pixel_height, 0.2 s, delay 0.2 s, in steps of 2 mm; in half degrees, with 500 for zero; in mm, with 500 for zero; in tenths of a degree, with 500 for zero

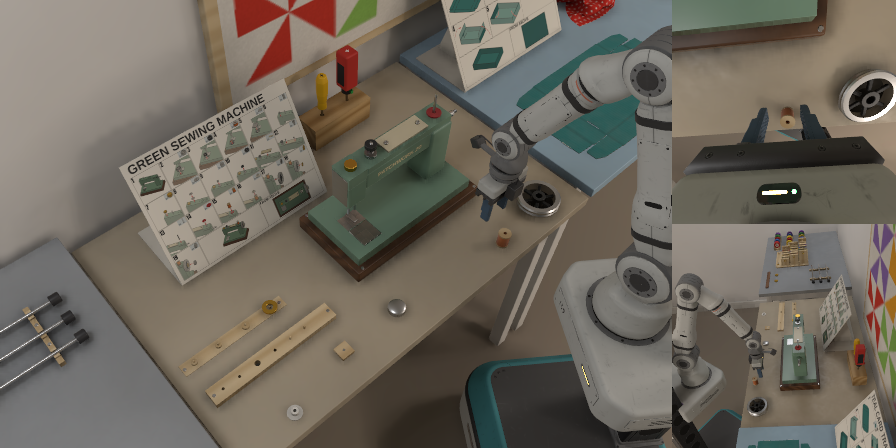R 360 1209 972, 0 100 -1, 76 0 66, 46. Base. Camera 2079, 0 79 61, 100 0 0

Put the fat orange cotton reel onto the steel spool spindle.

R494210433500501500500 B500500500
